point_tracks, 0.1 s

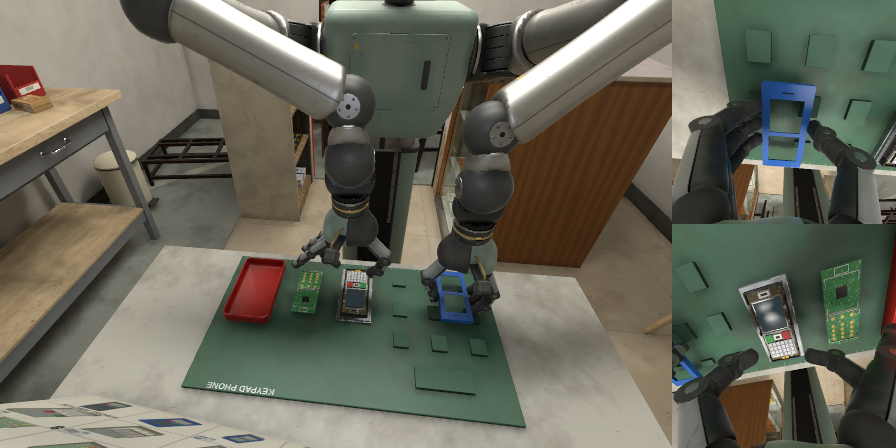R 30 86 659, 4 77 64, -95 -16 26, 49, tips 0 -37 135, 23 103 129, 0 29 131, -23 101 131. L 218 132 639, 3 79 61, -99 -5 12, 50, tips 0 35 145, 23 -32 147, 0 -32 147, -23 -32 147. Base. Camera 543, 0 -79 -62
0: (349.8, 219.4, 0.582)
1: (368.7, 272.3, 0.650)
2: (333.5, 265.1, 0.668)
3: (0.000, -0.037, 0.135)
4: (0.023, 0.103, 0.129)
5: (0.000, 0.029, 0.131)
6: (-0.023, 0.101, 0.131)
10: (466.9, 245.7, 0.566)
11: (434.5, 293.7, 0.644)
12: (473.8, 296.3, 0.635)
13: (0.000, 0.035, 0.145)
14: (0.023, -0.032, 0.147)
15: (0.000, -0.032, 0.147)
16: (-0.023, -0.032, 0.147)
base: (0.000, 0.000, 0.000)

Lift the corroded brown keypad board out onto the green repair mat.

0: (353.0, 224.0, 0.575)
1: (369.6, 276.8, 0.645)
2: (335.1, 272.0, 0.656)
3: (0.000, -0.034, 0.129)
4: (0.023, 0.103, 0.128)
5: (0.000, 0.030, 0.130)
6: (-0.023, 0.103, 0.130)
10: (466.7, 245.8, 0.566)
11: (438.6, 294.0, 0.643)
12: (469.2, 296.0, 0.636)
13: (0.000, 0.028, 0.144)
14: (0.023, -0.028, 0.146)
15: (0.000, -0.028, 0.146)
16: (-0.023, -0.028, 0.146)
